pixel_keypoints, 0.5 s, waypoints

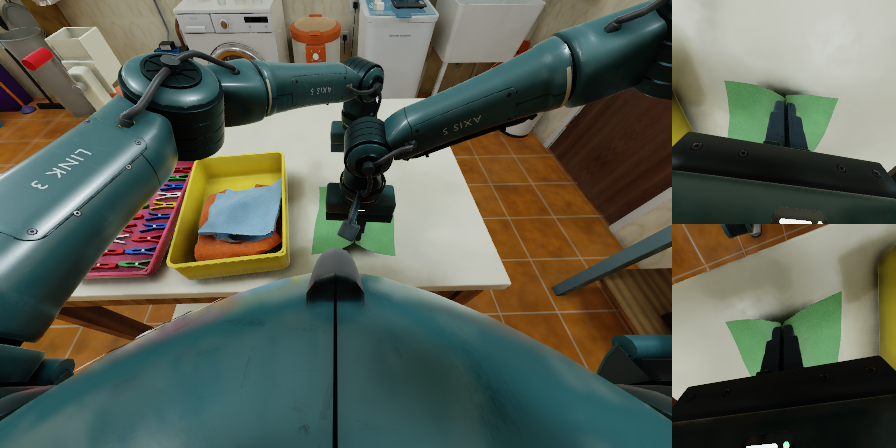R 38 19 502, -2 57 82, -100 -5 1, 2. L 46 -123 602, 1 61 79, 100 4 -4, 2. Base. Head 0 55. Camera 1358, 0 -57 -82

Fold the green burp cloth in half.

R531422394530492419515492418 L520320420524399433510399431 B500500500 E500500
